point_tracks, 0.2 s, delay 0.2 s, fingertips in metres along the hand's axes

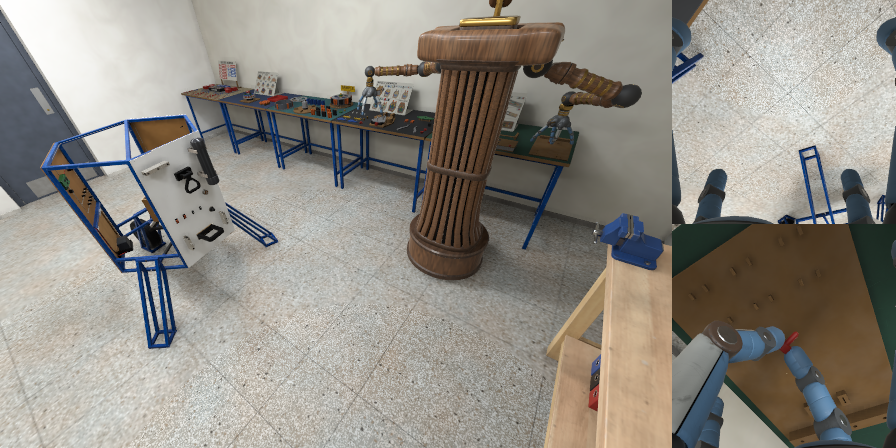R 1505 -577 1981, 7 79 61, 36 -59 73, 8, tips 0 -13 178, 120 0 176, 0 14 178, -116 0 177. L 283 -960 2381, 7 79 61, 81 31 -50, 195, tips 0 110 179, 110 0 179, 0 -110 179, -110 0 179. Base. Camera 1759, -7 -79 -61
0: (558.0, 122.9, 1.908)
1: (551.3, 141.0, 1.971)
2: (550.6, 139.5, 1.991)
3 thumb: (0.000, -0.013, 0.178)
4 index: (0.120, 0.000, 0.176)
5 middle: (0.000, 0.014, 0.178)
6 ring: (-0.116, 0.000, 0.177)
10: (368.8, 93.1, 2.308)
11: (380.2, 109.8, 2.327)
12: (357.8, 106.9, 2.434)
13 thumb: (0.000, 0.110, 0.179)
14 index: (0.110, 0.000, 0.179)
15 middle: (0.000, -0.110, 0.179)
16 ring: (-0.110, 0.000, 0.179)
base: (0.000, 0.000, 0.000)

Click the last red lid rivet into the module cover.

0: (572.1, 126.2, 1.877)
1: (564.3, 144.2, 1.944)
2: (564.5, 143.2, 1.956)
3 thumb: (0.000, -0.005, 0.174)
5 middle: (0.000, 0.000, 0.170)
10: (368.8, 93.1, 2.308)
11: (380.2, 109.9, 2.327)
12: (357.8, 107.0, 2.434)
